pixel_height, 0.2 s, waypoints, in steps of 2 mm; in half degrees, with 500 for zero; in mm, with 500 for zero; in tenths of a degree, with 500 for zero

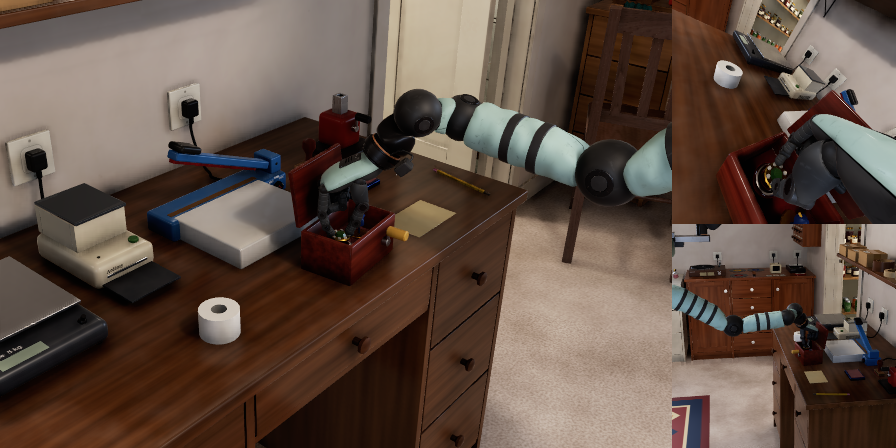R 26 654 1191, -2 100 -1, -100 -2 4, 8, tips 13 30 124, 22 61 126, 5 44 63, -12 43 56, -28 40 51. Base. Camera 1486, 1 48 88, 100 -3 0

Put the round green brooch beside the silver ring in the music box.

R338232412500500500492t502511497i499489496m500500500r500500500l500500500 B500499500
